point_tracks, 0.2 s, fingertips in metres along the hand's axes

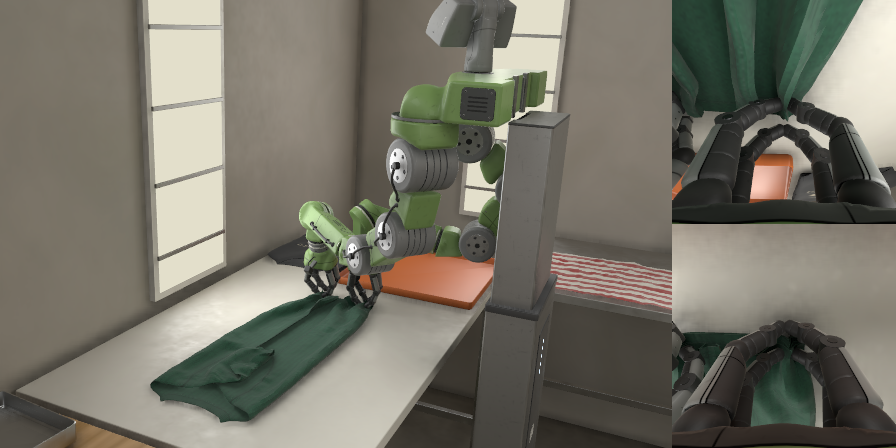R 81 216 1980, 0 94 33, 90 15 -40, 0, tips 18 -5 149, 18 7 149, -18 16 147, -18 -7 147. L -35 195 2037, 8 86 50, -90 -15 41, 1, tips 18 9 146, 18 -9 144, -18 -5 147, -18 4 147. Base. Camera 779, 3 -96 -28
0: (364.4, 260.0, 1.940)
1: (360.4, 298.4, 1.984)
2: (366.9, 299.8, 1.976)
3 thumb: (0.018, -0.005, 0.149)
4 index: (0.018, 0.007, 0.149)
5 middle: (-0.018, 0.016, 0.147)
6 ring: (-0.018, -0.007, 0.147)
10: (319.6, 255.1, 1.977)
11: (319.9, 288.9, 2.041)
12: (326.4, 290.3, 2.032)
13 thumb: (0.018, 0.009, 0.146)
14 index: (0.018, -0.009, 0.144)
15 middle: (-0.018, -0.005, 0.147)
16 ring: (-0.018, 0.004, 0.147)
base: (0.000, 0.000, 0.000)

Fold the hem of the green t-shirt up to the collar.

0: (364.7, 261.4, 1.941)
1: (360.8, 299.7, 1.985)
2: (367.4, 301.0, 1.977)
3 thumb: (0.018, 0.022, 0.132)
4 index: (0.018, -0.031, 0.123)
5 middle: (-0.018, -0.018, 0.128)
6 ring: (-0.018, 0.025, 0.125)
10: (319.6, 256.5, 1.977)
11: (320.3, 290.3, 2.041)
12: (326.4, 291.6, 2.033)
13 thumb: (0.018, -0.023, 0.124)
14 index: (0.018, 0.032, 0.114)
15 middle: (-0.018, 0.039, 0.109)
16 ring: (-0.018, -0.040, 0.108)
